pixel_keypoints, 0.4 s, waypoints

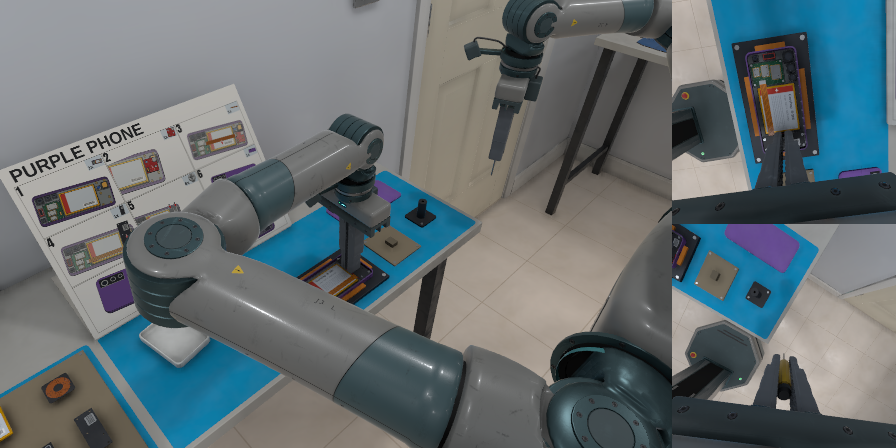R 319 -145 998, 0 75 66, 41 -60 69, 14. L 27 71 931, 0 75 66, -69 -48 54, 5. Base. Camera 1545, 0 -75 -66

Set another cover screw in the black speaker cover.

R673306500658393504660386495 L515477497508547499520560494 B500500500
